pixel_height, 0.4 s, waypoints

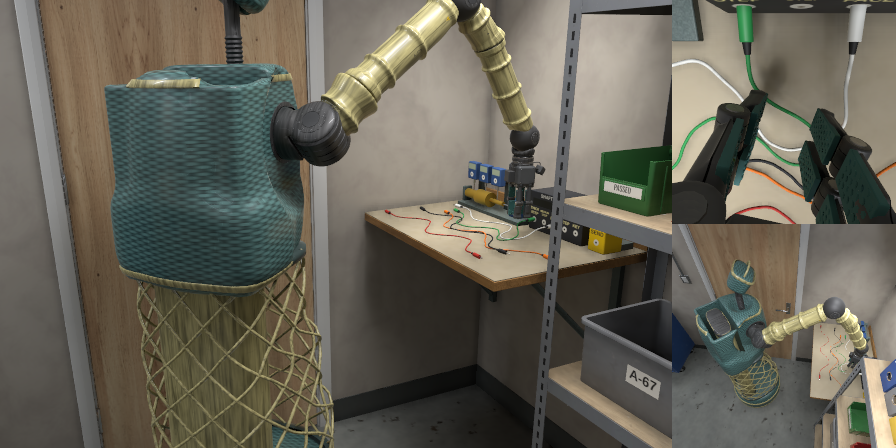R 566 481 1795, -1 100 -1, 11 -1 -99, 40. Base. Camera 564, 0 28 96, 100 2 0

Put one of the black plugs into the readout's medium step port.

R509216082500562500530 B500500500
